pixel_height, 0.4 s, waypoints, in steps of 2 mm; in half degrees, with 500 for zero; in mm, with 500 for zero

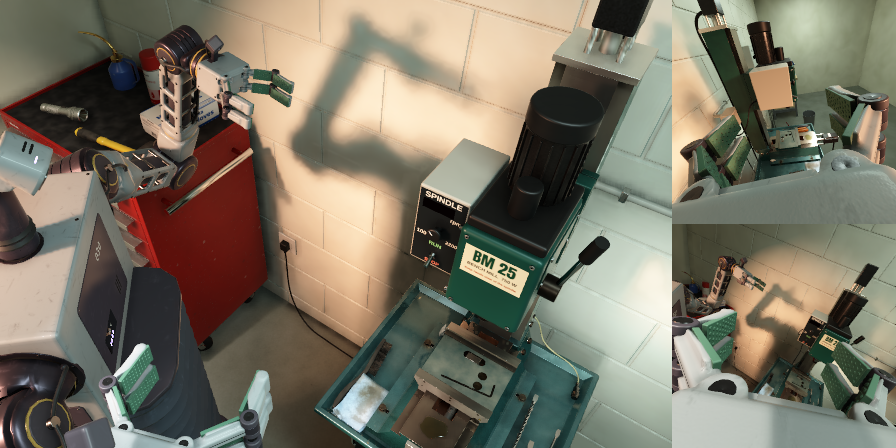R -124 482 267, 27 16 95, 96 -6 -26, 112. L -117 560 854, 80 16 -58, -56 -13 -82, 103. Camera 1992, 0 71 70, 100 -1 0

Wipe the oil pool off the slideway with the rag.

R205373755500500500500 L302164664509509507495
